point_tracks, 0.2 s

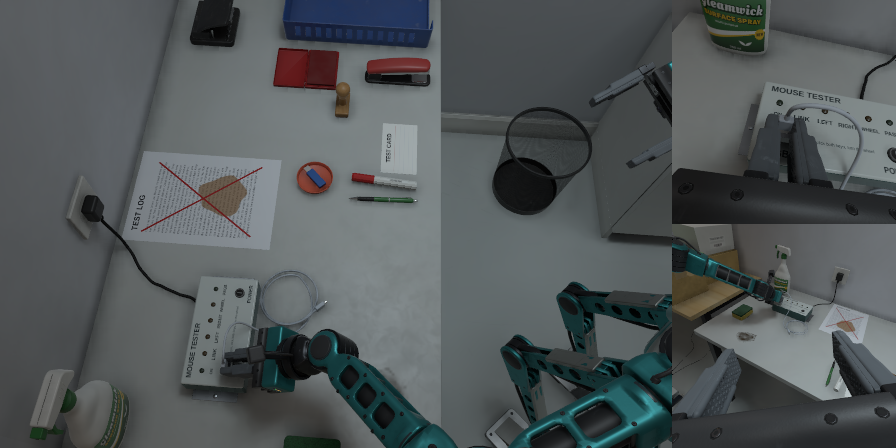R 409 -137 877, -87 48 11, -46 -88 15, 94. L -176 237 1020, -82 20 53, 7 -89 45, 14. Camera 1096, 1 -45 -89
0: (695.3, 86.7, 0.863)
1: (638.5, 162.2, 0.868)
2: (596.8, 95.1, 0.886)
10: (286.3, 357.5, 0.956)
11: (232.1, 353.7, 1.028)
12: (229.2, 373.7, 1.013)

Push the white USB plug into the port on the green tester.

0: (695.1, 86.7, 0.863)
1: (638.3, 162.2, 0.868)
2: (596.6, 95.1, 0.886)
10: (286.4, 357.2, 0.955)
11: (233.0, 350.6, 1.029)
12: (229.2, 376.6, 1.009)
